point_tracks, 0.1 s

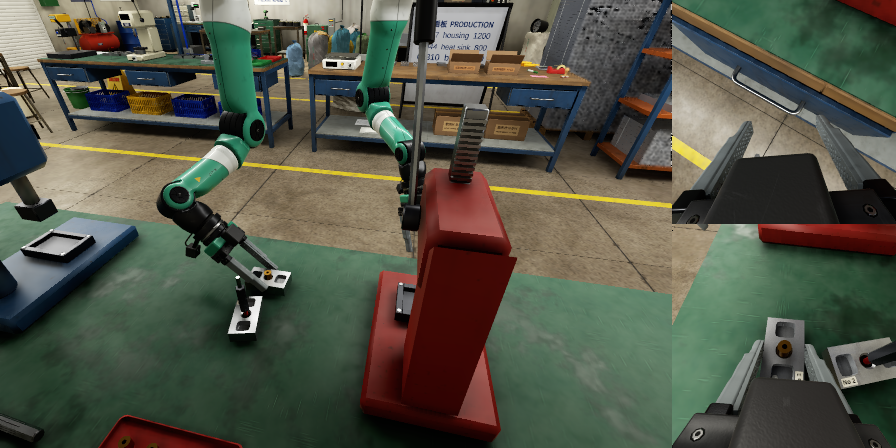R -153 116 712, 69 67 28, -21 56 -80, 50. L 235 52 863, 18 97 13, -92 21 -32, 80. Base. Camera 527, 0 -82 -57
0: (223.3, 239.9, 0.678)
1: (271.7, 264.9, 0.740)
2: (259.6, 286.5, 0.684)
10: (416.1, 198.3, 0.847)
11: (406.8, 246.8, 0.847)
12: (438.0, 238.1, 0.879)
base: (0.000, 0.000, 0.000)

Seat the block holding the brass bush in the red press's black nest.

0: (225.0, 233.4, 0.665)
1: (273.4, 260.8, 0.723)
2: (263.1, 279.3, 0.675)
10: (416.1, 198.4, 0.847)
11: (406.8, 246.9, 0.847)
12: (438.0, 238.2, 0.878)
